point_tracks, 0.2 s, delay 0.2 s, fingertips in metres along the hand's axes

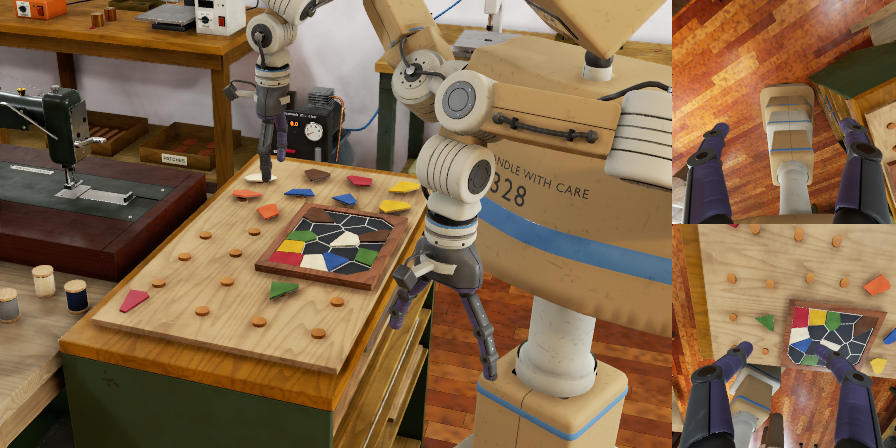R -111 -111 1535, -2 89 45, 22 -44 87, 74, tips 0 -46 149, 0 45 150. L 130 147 1062, -1 89 45, -71 -33 63, 126, tips 0 75 146, 0 -74 147. Base. Camera 853, 1 -89 -45
0: (272.0, 96.7, 1.480)
1: (265.3, 171.1, 1.494)
2: (280.2, 151.4, 1.576)
3 thumb: (0.000, -0.046, 0.149)
4 index: (0.000, 0.045, 0.150)
10: (447.3, 257.5, 1.008)
11: (396.0, 318.7, 1.108)
12: (488.7, 367.9, 1.016)
13 thumb: (0.000, 0.075, 0.146)
14 index: (0.000, -0.074, 0.147)
base: (0.000, 0.000, 0.000)

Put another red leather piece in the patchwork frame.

0: (272.0, 96.7, 1.480)
1: (260.9, 177.0, 1.471)
2: (284.1, 146.2, 1.598)
3 thumb: (0.000, -0.076, 0.146)
4 index: (0.000, 0.074, 0.147)
